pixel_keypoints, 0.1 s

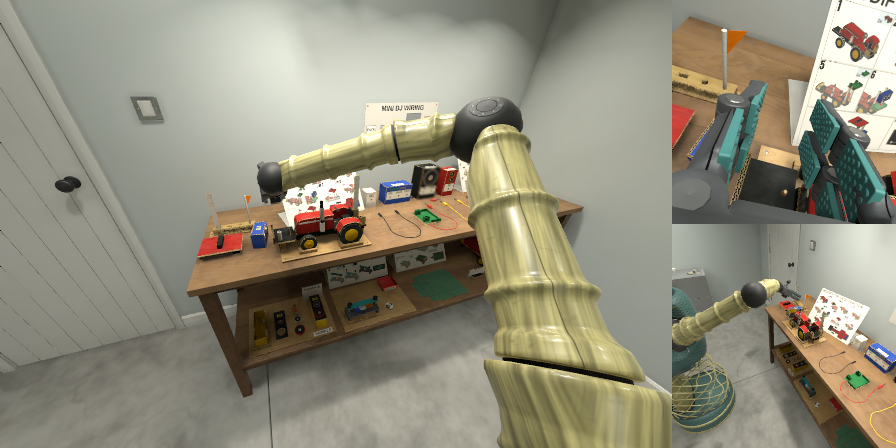R -233 -108 826, -28 6 96, 94 -17 29, 40. Base. Head -19 30. Camera 550, 0 -86 -51

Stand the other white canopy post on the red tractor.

R421450508414461507431457507 B500500500 E501500
